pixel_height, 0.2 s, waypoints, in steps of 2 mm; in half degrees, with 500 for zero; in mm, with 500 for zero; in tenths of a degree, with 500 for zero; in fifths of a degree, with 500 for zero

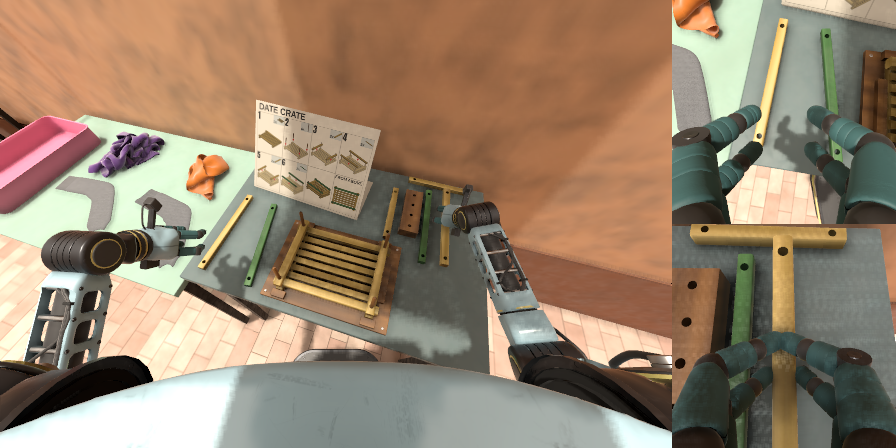R 361 626 425, 16 81 56, 96 0 -27, 0, tips 19 -7 127, 19 3 126, -19 16 130, -19 -16 130. L -359 503 279, 9 82 57, 99 0 -15, 37, tips 19 27 131, 19 -27 131, -19 -28 131, -19 27 131. Base. Head 0 57. Camera 1488, 0 84 54, 100 0 0

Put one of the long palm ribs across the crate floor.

R446216433500498500500t500513493i500480487m500466480r500534480 L189237492500500500501t500500500i500500500m500500500r500500500 B500500500
